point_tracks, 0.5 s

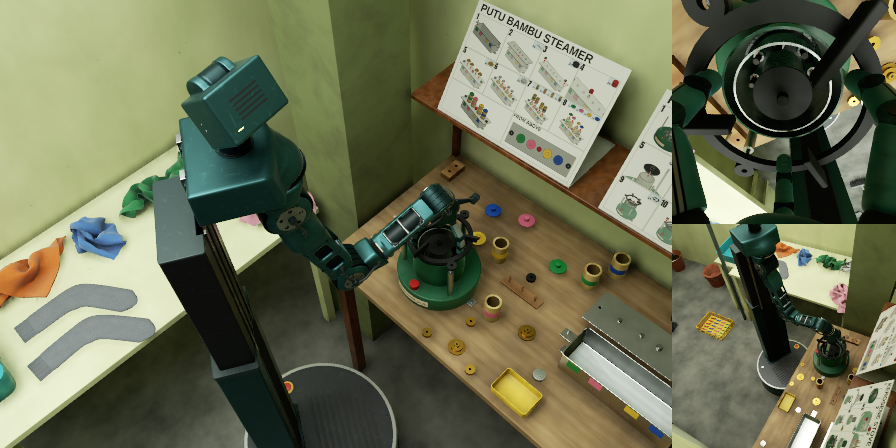R 279 29 1761, 11 60 79, -29 78 -56, 122, tips 0 -70 154, 60 35 155, -60 34 154. Base. Camera 1648, -11 -60 -79
0: (439.7, 205.9, 1.667)
1: (444.0, 213.5, 1.801)
2: (433.3, 255.0, 1.722)
3: (0.000, -0.070, 0.154)
4: (0.060, 0.035, 0.155)
5: (-0.060, 0.034, 0.154)
base: (0.000, 0.000, 0.000)

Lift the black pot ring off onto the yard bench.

0: (443.4, 236.0, 1.591)
1: (446.1, 237.2, 1.734)
2: (438.4, 291.1, 1.638)
3: (0.000, -0.097, 0.145)
4: (0.099, 0.058, 0.133)
5: (-0.100, 0.057, 0.132)
